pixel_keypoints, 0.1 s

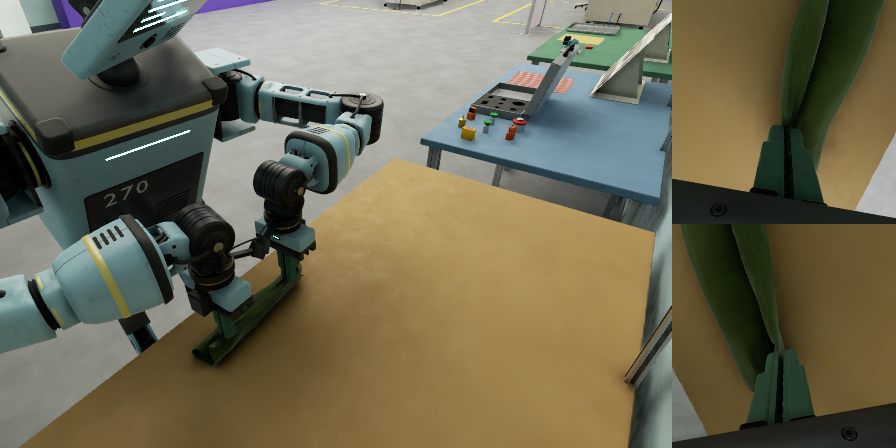R -191 183 724, 1 82 57, 82 32 -48, 2. L -96 100 837, 0 82 58, -82 -33 47, 3. Base. Camera 1438, -1 -81 -58

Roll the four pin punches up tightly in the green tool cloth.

R365561516375635513382640517 L435487513435555514446563510 B500500500
